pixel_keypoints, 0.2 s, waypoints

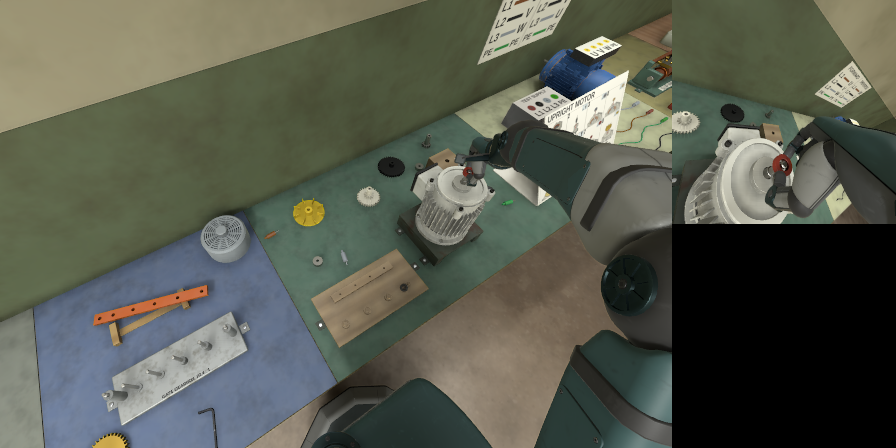R 323 -120 733, 0 53 85, 22 -83 51, 12, tips 17 28 106, 17 65 108, 7 45 63. Base. Head 58 58. Camera 1609, 0 -53 -85

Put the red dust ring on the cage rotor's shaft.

R652368500631435497631417503t500497500i500502500m500500500 B500500500 E500500
